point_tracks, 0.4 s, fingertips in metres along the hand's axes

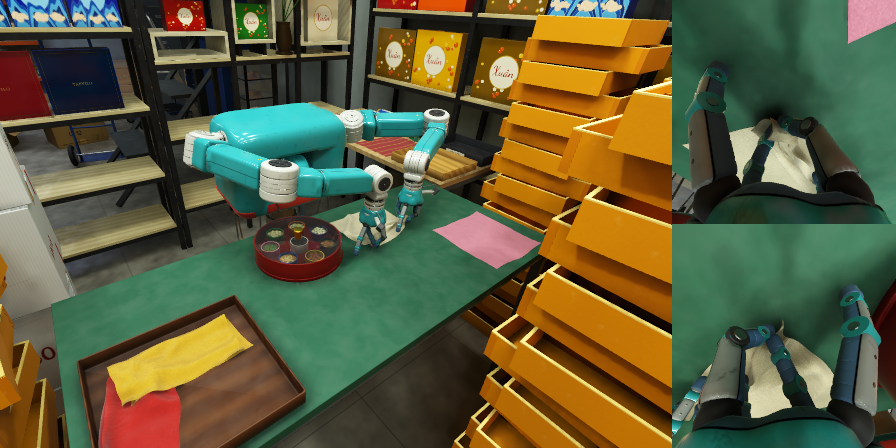R 107 55 1131, -5 85 52, -80 -34 49, 0, tips 0 -23 125, 76 0 122, 0 -16 117, -78 0 121. L 248 -14 1252, -4 85 53, 84 31 -44, 0, tips 0 0 122, 75 0 122, 0 -13 122, -75 0 122. Base. Camera 648, 4 -85 -52
0: (372.7, 207.2, 1.068)
1: (371.5, 241.6, 1.126)
2: (366.1, 239.2, 1.136)
3 thumb: (0.000, -0.023, 0.125)
4 index: (0.076, 0.000, 0.122)
5 middle: (0.000, -0.016, 0.117)
6 ring: (-0.078, 0.000, 0.121)
10: (411.2, 188.0, 1.188)
11: (408.8, 219.8, 1.247)
12: (403.4, 218.1, 1.256)
13 thumb: (0.000, 0.000, 0.122)
14 index: (0.075, 0.000, 0.122)
15 middle: (0.000, -0.013, 0.122)
16 ring: (-0.075, 0.000, 0.122)
base: (0.000, 0.000, 0.000)

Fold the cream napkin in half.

0: (373.3, 205.6, 1.064)
1: (372.0, 240.2, 1.122)
2: (366.6, 237.8, 1.131)
3 thumb: (0.000, 0.010, 0.104)
5 middle: (0.000, -0.039, 0.091)
6 ring: (-0.079, 0.000, 0.121)
10: (412.3, 186.9, 1.182)
11: (409.8, 218.9, 1.241)
12: (404.4, 217.1, 1.250)
13 thumb: (0.000, -0.023, 0.102)
14 index: (0.076, 0.000, 0.121)
15 middle: (0.000, 0.021, 0.094)
